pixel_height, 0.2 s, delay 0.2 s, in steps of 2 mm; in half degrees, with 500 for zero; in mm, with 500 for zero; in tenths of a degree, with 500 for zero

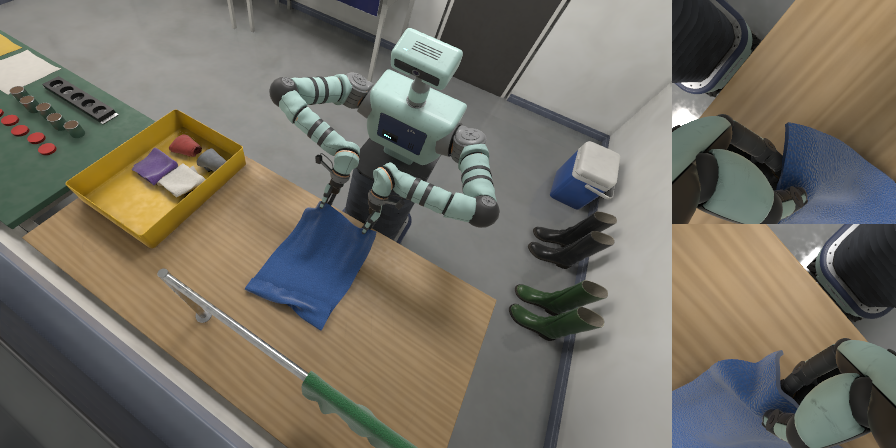R 40 888 611, -46 51 -72, 27 86 43, 0, tips 14 37 102, 18 50 105, 4 49 104. L 183 889 520, -47 51 -73, -27 -86 -43, 0, tips 14 -36 103, 17 -48 105, 3 -46 104. Base. Camera 1832, 8 85 52, 100 -10 0

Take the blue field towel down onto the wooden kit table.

R324206457522500486500t501508497i499491496m500499500 L365230457523500485500t501489495i499511496m500502499
